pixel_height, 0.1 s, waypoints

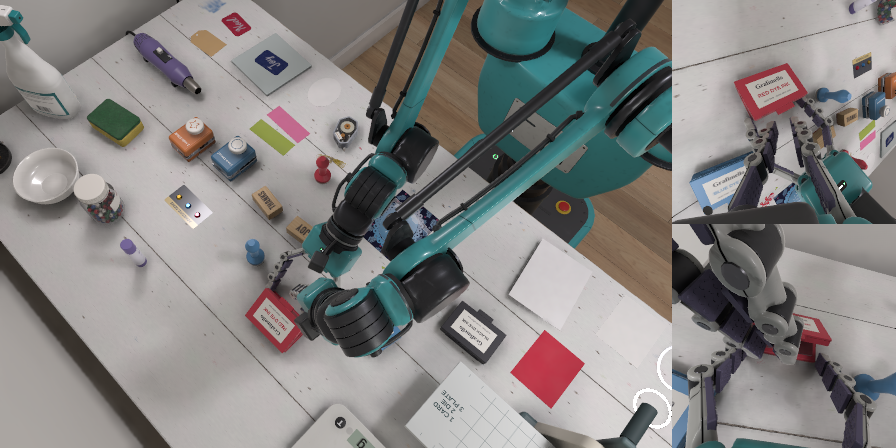R -53 899 269, -49 71 -51, -72 0 69, 94. L -31 840 258, -29 88 37, -56 -47 68, 20. Camera 916, 2 90 43, 100 -3 0

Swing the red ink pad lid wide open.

R293304017499500500496 L292296064499500501500
